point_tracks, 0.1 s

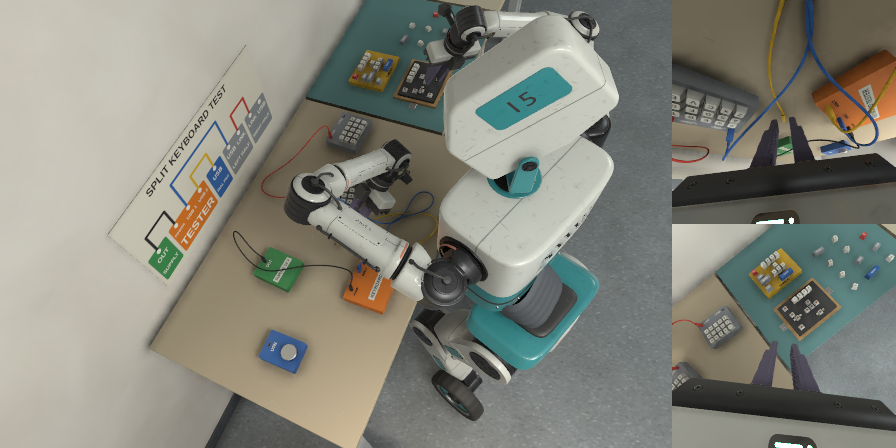R 273 -411 1380, -13 19 97, 95 -25 18, 24. L 31 15 1340, -43 70 57, 52 71 -48, 21. Base. Camera 2017, -14 -48 -87
0: (448.0, 53.7, 1.263)
1: (425.5, 77.7, 1.376)
2: (439.8, 74.6, 1.384)
10: (367.1, 196.2, 1.272)
11: (350.3, 233.8, 1.331)
12: (342.4, 223.0, 1.350)
base: (0.000, 0.000, 0.000)

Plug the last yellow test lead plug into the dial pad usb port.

0: (447.6, 53.8, 1.263)
1: (425.2, 77.8, 1.376)
2: (439.5, 74.7, 1.384)
10: (365.5, 198.4, 1.277)
11: (348.8, 235.8, 1.336)
12: (340.9, 225.1, 1.356)
